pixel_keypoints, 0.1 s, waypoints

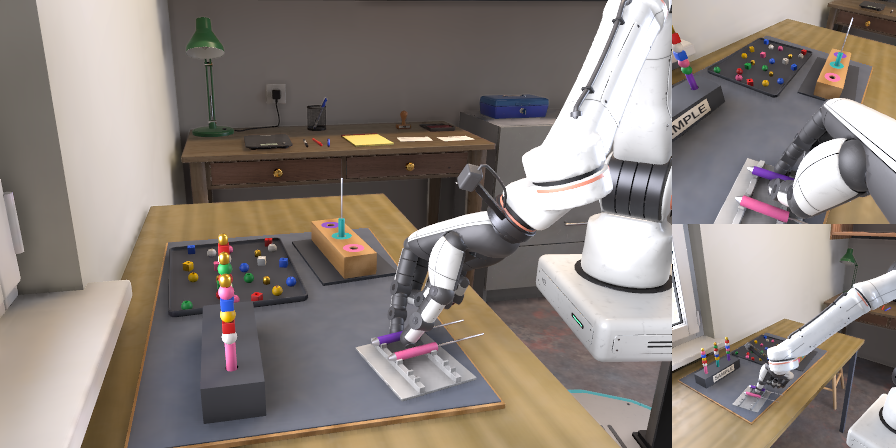R 94 142 775, -39 92 3, -41 -20 89, 0, tips 21 52 176, 23 80 178, 9 62 101, -14 57 90, -30 56 81. Base. Camera 427, 0 -94 -33

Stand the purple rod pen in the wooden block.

R601508496570634495563626495t501510497i502491497m500500496r500500495l501501496 B499500500
